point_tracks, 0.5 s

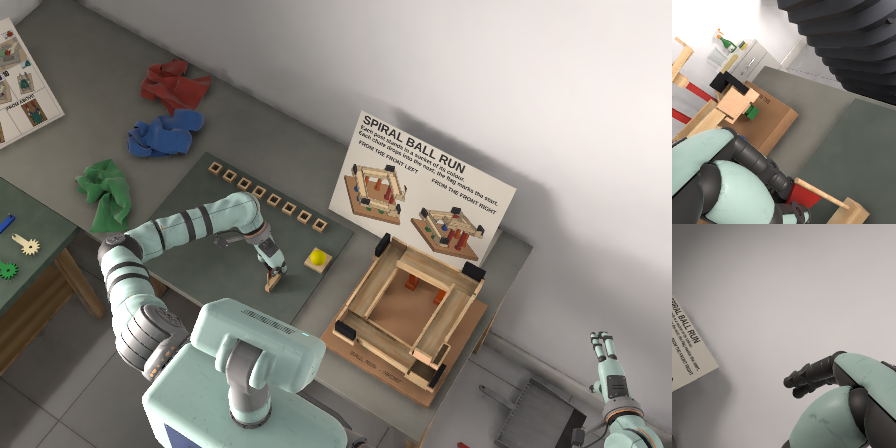R 477 256 1428, 1 -10 99, 3 -99 -10, 81, tips 13 -10 103, 18 89 104, 3 90 105. L -151 115 1875, -1 48 87, -76 -57 31, 0, tips 13 -30 105, 17 -42 105, 4 -41 106. Base. Camera 2501, 1 -49 -87
0: (617.0, 382.0, 1.308)
1: (592.5, 388.4, 1.433)
2: (595.8, 335.1, 1.423)
3: (0.013, -0.010, 0.103)
4: (0.018, 0.089, 0.104)
5: (0.003, 0.090, 0.105)
10: (269.4, 247.8, 1.770)
11: (269.5, 268.0, 1.878)
12: (275.7, 272.8, 1.872)
13: (0.013, -0.030, 0.105)
14: (0.017, -0.042, 0.105)
15: (0.004, -0.041, 0.106)
base: (0.000, 0.000, 0.000)

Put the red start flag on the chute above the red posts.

0: (617.0, 382.0, 1.308)
1: (592.4, 388.5, 1.433)
2: (595.8, 335.2, 1.422)
5: (0.003, 0.089, 0.105)
10: (268.7, 231.2, 1.694)
11: (268.9, 253.3, 1.802)
12: (275.3, 258.3, 1.796)
13: (0.014, -0.043, 0.101)
14: (0.017, -0.034, 0.103)
15: (0.004, -0.035, 0.104)
